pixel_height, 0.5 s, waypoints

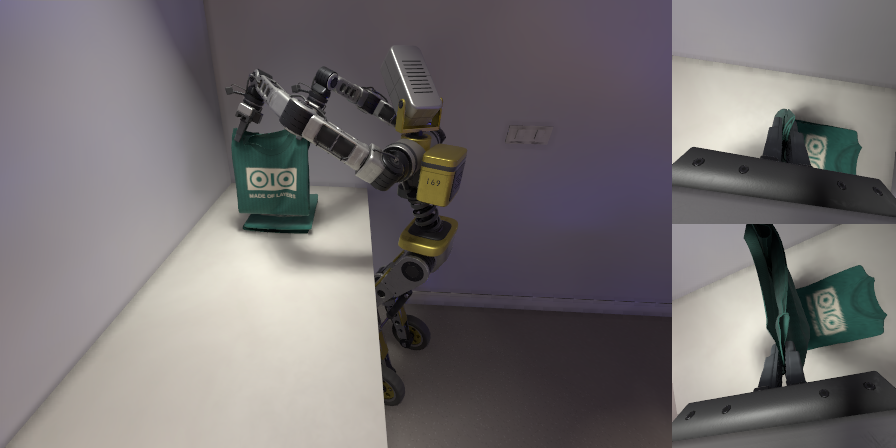R -121 301 1133, -45 89 -12, 7 17 98, 7. L -340 313 1142, -45 88 -12, 7 17 98, 7. Base. Camera 685, 1 50 87, 100 -2 0

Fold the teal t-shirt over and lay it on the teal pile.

R299136384498499501499 L237139369498498501498
